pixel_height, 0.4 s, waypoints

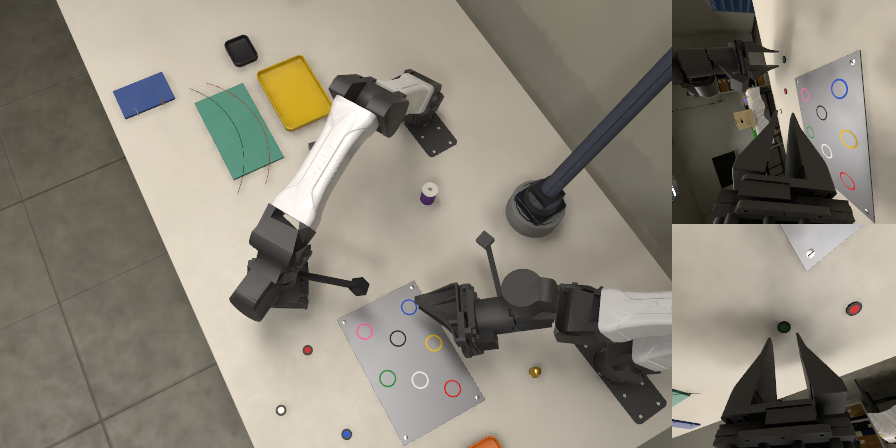R -59 1057 316, -14 99 -2, 2 -2 -100, 32. L 149 990 287, -91 42 -4, 42 88 -21, 17. Camera 1085, 0 92 40, 100 0 0

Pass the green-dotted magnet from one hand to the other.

R301299014501501501500 L422301095500500500500
